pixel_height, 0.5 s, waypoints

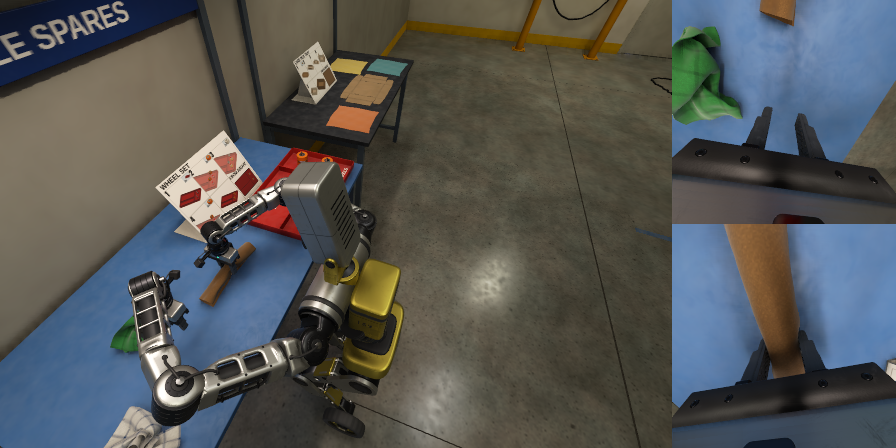R -404 977 664, 0 100 0, -92 0 38, 37. L -467 872 401, 0 100 1, 93 0 -37, 33. Base. Camera 1005, 0 74 68, 100 0 0

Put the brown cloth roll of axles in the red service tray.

R229256086500497500491 L177322132
